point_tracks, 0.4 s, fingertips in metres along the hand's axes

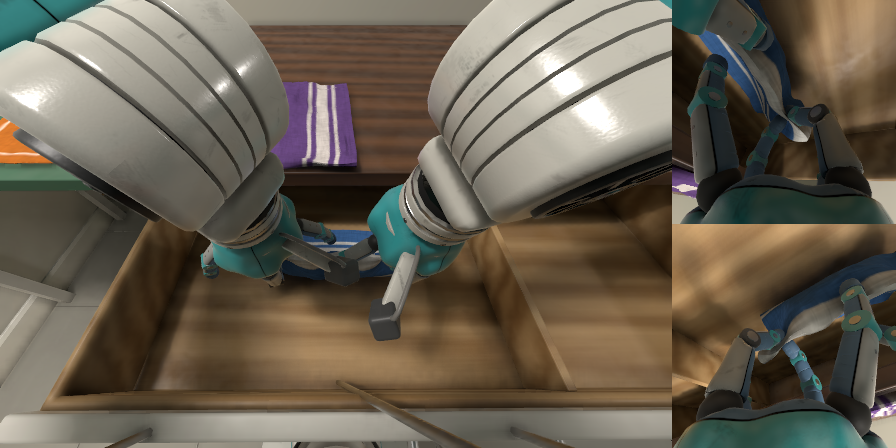R 66 36 287, -8 38 92, -30 -89 34, 0, tips 0 -7 122, 75 0 122, 0 6 119, -75 0 122. L -80 39 287, -7 38 92, 31 89 -34, 0, tips 0 7 121, 76 0 122, 0 -5 119, -75 0 122. Base. Head -1 56. Camera 1047, 0 -56 -83
0: (430.6, 211.9, 0.176)
1: (389.3, 258.9, 0.283)
2: (383.3, 244.2, 0.290)
3 thumb: (0.000, -0.007, 0.122)
4 index: (0.075, 0.000, 0.122)
5 middle: (0.000, 0.006, 0.119)
6 ring: (-0.075, 0.000, 0.122)
10: (245.0, 214.9, 0.176)
11: (274.6, 260.8, 0.284)
12: (271.3, 246.2, 0.291)
13 thumb: (0.000, 0.007, 0.121)
14 index: (0.076, 0.000, 0.122)
15 middle: (0.000, -0.005, 0.119)
16 ring: (-0.075, 0.000, 0.122)
base: (0.000, 0.000, 0.000)
head: (-0.011, 0.974)

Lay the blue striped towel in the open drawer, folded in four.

0: (407.6, 264.8, 0.194)
1: (388.4, 315.7, 0.283)
2: (381.6, 300.6, 0.295)
3 thumb: (0.000, 0.018, 0.101)
5 middle: (0.000, -0.024, 0.092)
6 ring: (-0.076, 0.000, 0.122)
10: (240.0, 265.6, 0.195)
11: (274.0, 316.4, 0.284)
12: (271.7, 301.4, 0.296)
13 thumb: (0.000, -0.017, 0.101)
15 middle: (0.000, 0.024, 0.093)
